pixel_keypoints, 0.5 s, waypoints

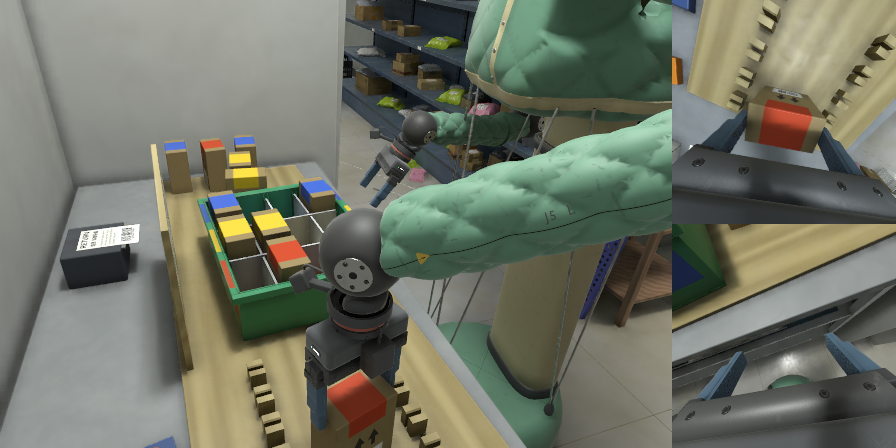R 91 -85 1271, -58 75 32, -17 -50 85, 110. L 22 209 579, -2 87 50, 81 -27 51, 94. Base. Camera 597, 2 -87 -50

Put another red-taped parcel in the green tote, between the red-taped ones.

R560398500 L523589451553685456480744457 B500500500
